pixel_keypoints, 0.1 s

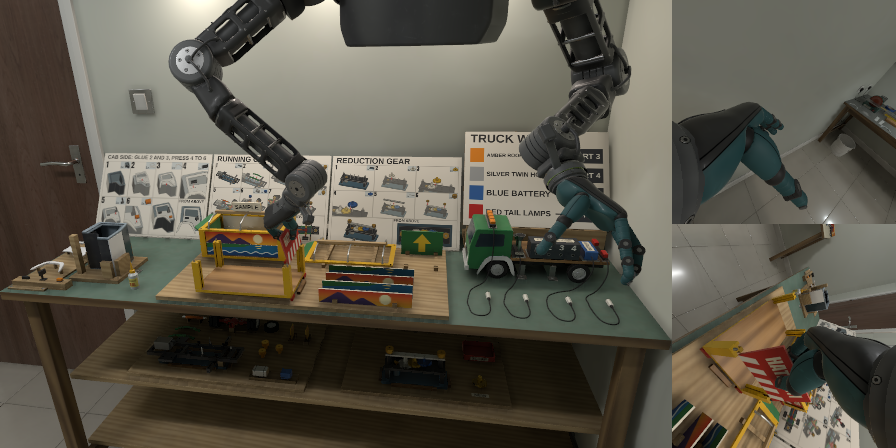R -120 32 1251, 24 53 82, -97 12 21, 0, tips 16 40 124, 24 54 125, 6 54 125, -10 43 56. L 364 52 716, -43 85 -30, -85 -27 44, 96, tips 15 12 123, 21 -106 124, 4 -106 125, -13 -107 122. Base. Camera 642, -3 -93 -36

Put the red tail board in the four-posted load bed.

R436481501458518500448520502t506519492i497488495m499491495r500500500 L767450500 B500500500
